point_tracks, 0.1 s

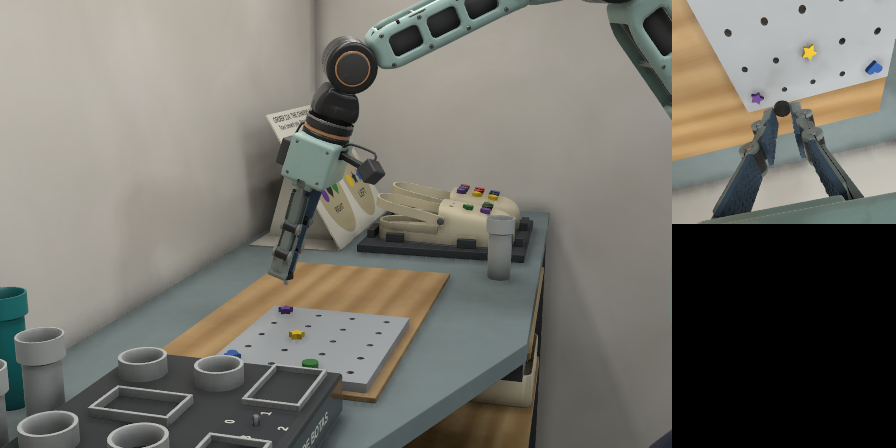R -70 50 1132, -31 91 29, -29 20 -94, 19. Base. Camera 401, 0 -98 -21
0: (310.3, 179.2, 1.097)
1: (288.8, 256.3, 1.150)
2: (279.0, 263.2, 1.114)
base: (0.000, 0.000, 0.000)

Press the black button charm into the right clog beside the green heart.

0: (331.8, 162.8, 1.135)
1: (309.1, 238.9, 1.183)
2: (302.5, 243.5, 1.156)
